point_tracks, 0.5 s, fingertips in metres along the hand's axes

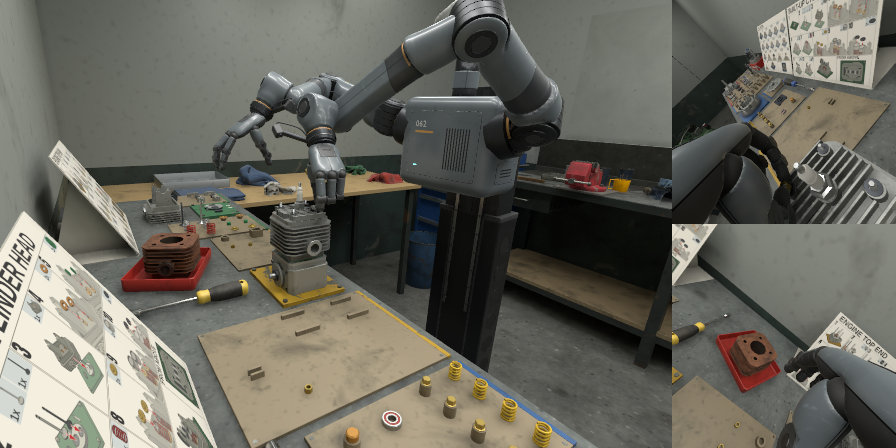R -243 -160 987, -1 95 31, -83 16 -54, 96, tips 17 -21 118, 30 113 120, 6 114 121, -19 114 117. L -32 -32 777, -3 95 30, -33 -29 90, 0, tips 17 -35 107, 25 -56 109, 6 -44 70, -13 -41 62. Base. Camera 379, 4 -95 -29
0: (241.3, 116.6, 0.950)
1: (264.3, 161.7, 1.018)
2: (222.6, 164.9, 0.956)
3 thumb: (0.017, -0.021, 0.118)
4 index: (0.030, 0.113, 0.120)
5 middle: (0.006, 0.114, 0.121)
6 ring: (-0.019, 0.114, 0.117)
10: (321.0, 150.1, 0.740)
11: (318.5, 206.7, 0.786)
12: (321.2, 209.1, 0.768)
13 thumb: (0.017, -0.035, 0.107)
14 index: (0.025, -0.056, 0.109)
15 middle: (0.006, -0.044, 0.070)
16 ring: (-0.013, -0.041, 0.062)
base: (0.000, 0.000, 0.000)

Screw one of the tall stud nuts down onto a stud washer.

0: (241.4, 116.7, 0.950)
1: (264.5, 161.8, 1.018)
2: (222.7, 165.0, 0.956)
3 thumb: (0.017, -0.020, 0.118)
5 middle: (0.006, 0.115, 0.121)
6 ring: (-0.018, 0.114, 0.117)
10: (320.3, 150.5, 0.736)
11: (322.6, 207.8, 0.779)
12: (315.4, 209.4, 0.765)
13 thumb: (0.019, -0.043, 0.103)
14 index: (0.024, -0.046, 0.103)
15 middle: (0.006, -0.044, 0.065)
16 ring: (-0.013, -0.042, 0.058)
